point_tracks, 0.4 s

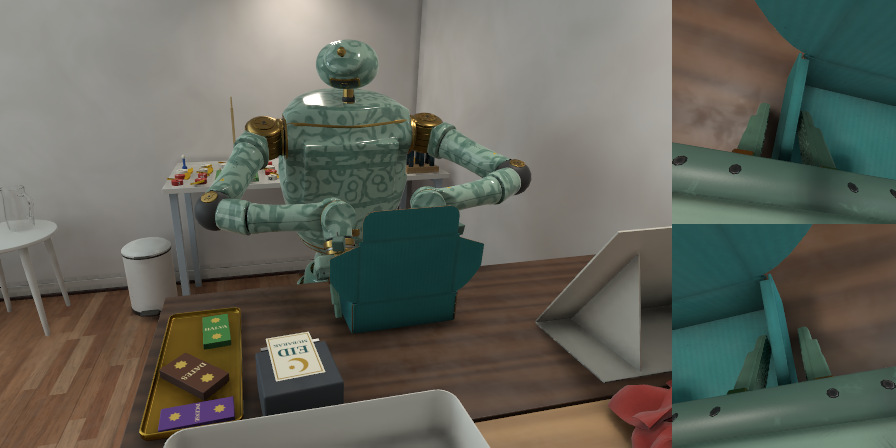R 25 185 937, 13 97 -22, -97 8 -21, 32. L 241 157 983, 13 97 -21, -97 8 -22, 32. Base. Camera 518, 0 -94 -34
0: (339.6, 254.6, 0.963)
1: (358.6, 308.5, 0.942)
2: (335.2, 311.4, 0.931)
10: (433.3, 240.9, 1.009)
11: (431.8, 294.6, 0.978)
12: (453.2, 292.0, 0.989)
base: (0.000, 0.000, 0.000)

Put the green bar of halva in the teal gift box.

0: (338.0, 224.9, 0.929)
1: (357.5, 280.2, 0.929)
2: (329.4, 283.4, 0.916)
10: (443.2, 209.3, 0.974)
11: (435.5, 264.3, 0.969)
12: (457.8, 262.6, 0.977)
base: (0.000, 0.000, -0.001)
